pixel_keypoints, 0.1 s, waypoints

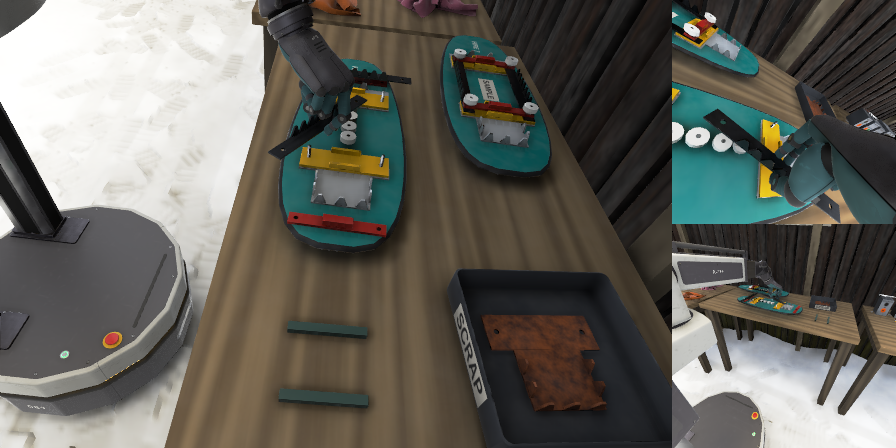R -20 -163 674, -13 70 70, 83 46 -31, 17, tips 15 31 122, 24 64 123, 6 64 123, -8 28 65, -17 31 57. Base. Camera 1338, 10 -67 -73

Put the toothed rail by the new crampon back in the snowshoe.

R493216536478324525490330537t503524490i498487496m499487494r500500498l501500501 B499501500
